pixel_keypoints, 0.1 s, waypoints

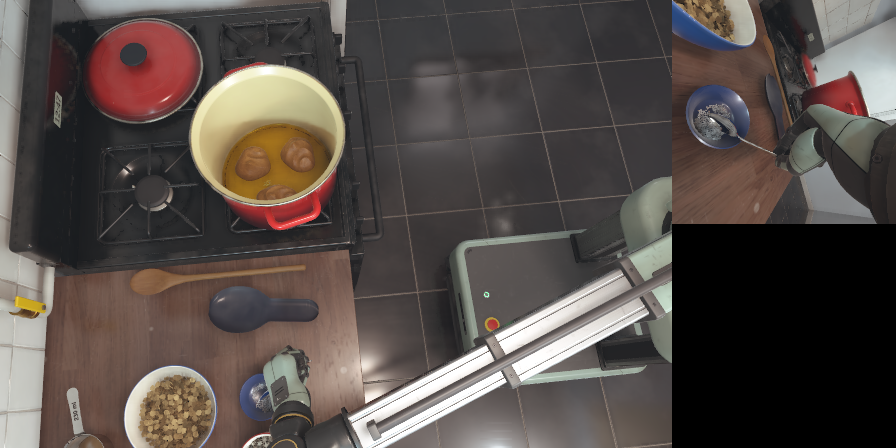R -63 260 960, 37 -5 93, -58 -79 19, 0, tips 15 40 124, 24 51 125, 5 52 125, -11 43 56. Camera 1059, 1 -29 -96

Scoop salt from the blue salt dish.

R432731507469722502464708505t502517493i497491496m500491495r500500500
